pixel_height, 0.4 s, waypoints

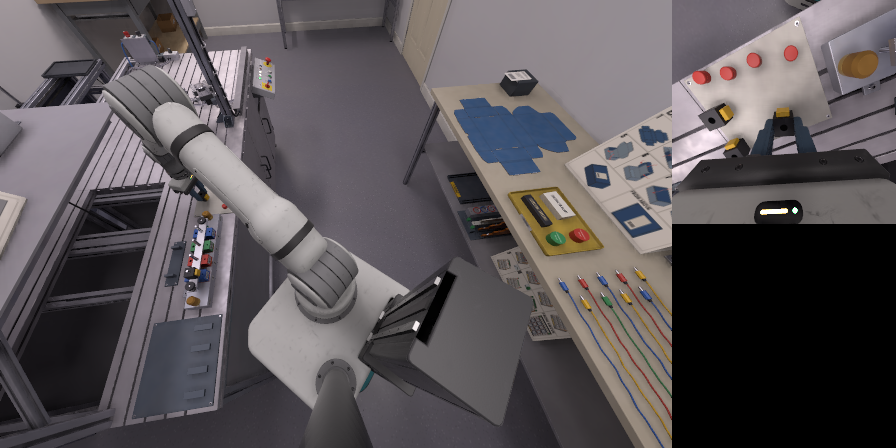R -517 696 515, 0 100 0, -20 0 -98, 27. Base. Camera 734, 0 87 48, 100 0 0

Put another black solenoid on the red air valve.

R190193107499493500473 B500500500
